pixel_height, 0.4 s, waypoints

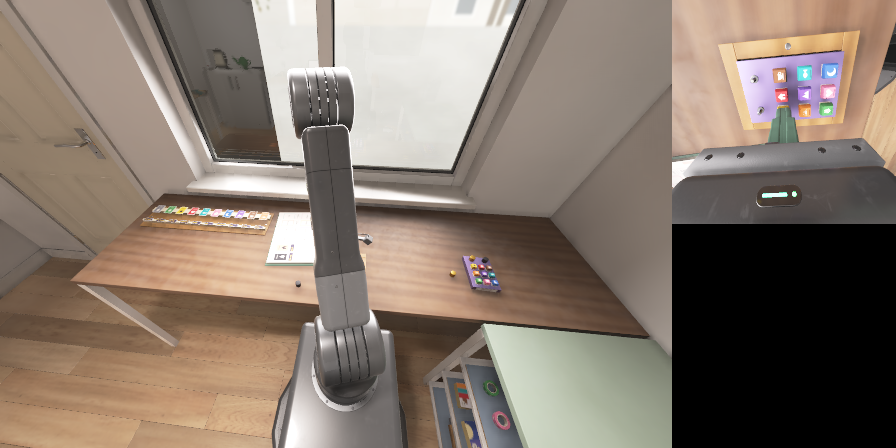R 21 692 503, 0 100 0, -9 0 -100, 0. Base. Camera 738, 0 70 72, 100 0 0

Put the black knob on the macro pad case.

R337259064499499499532 B500500500
